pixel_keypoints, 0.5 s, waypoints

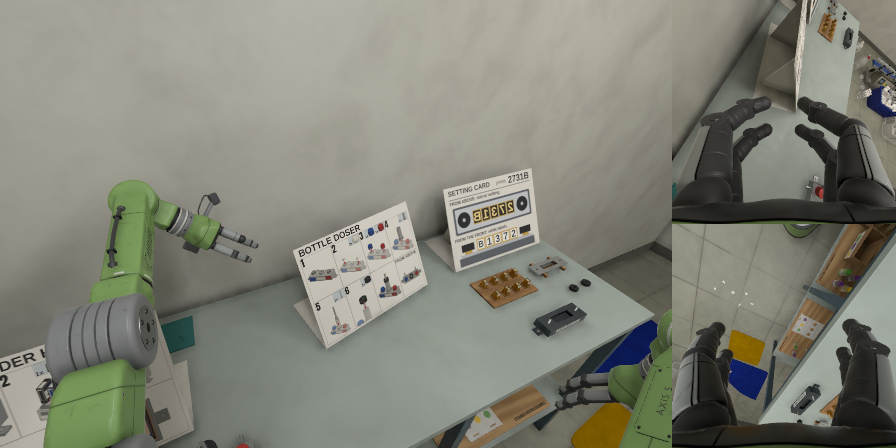R 491 355 566, 0 81 59, -78 -37 51, 126, tips 18 -74 147, 18 74 147, -18 74 147, -18 -74 147. L -222 64 776, 68 41 60, 63 9 -77, 28, tips 19 22 147, 18 -22 146, -18 -22 147, -18 22 147. Base. Head 4 36. Camera 1677, 0 -81 -59

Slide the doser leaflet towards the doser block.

R810745500825839499725755500i500500500m500500500r500500500 L363508500413540500405535500t500500499i500499500m500499500r500500500 B545414503
